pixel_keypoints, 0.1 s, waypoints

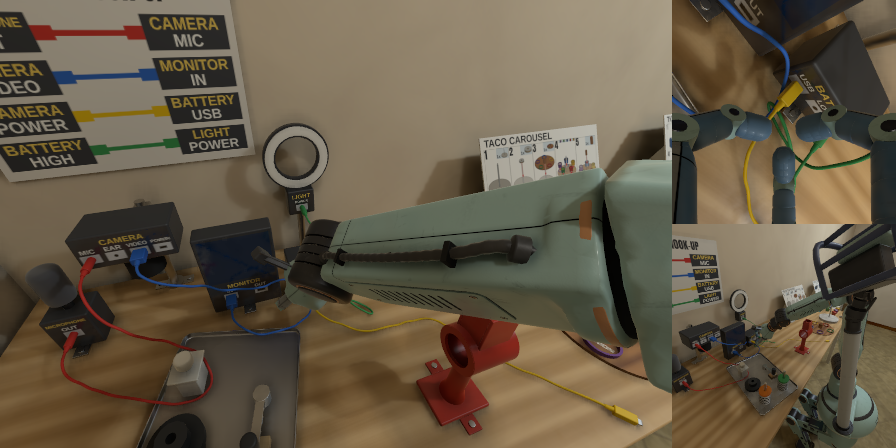R -57 119 545, -20 31 93, 76 -55 34, 21, tips 0 -19 133, 16 9 132, -16 9 132. Base. Camera 487, 0 -83 -56

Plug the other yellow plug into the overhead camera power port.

R477578495460602494479580498t500501500i500500500m500500500 B500499500
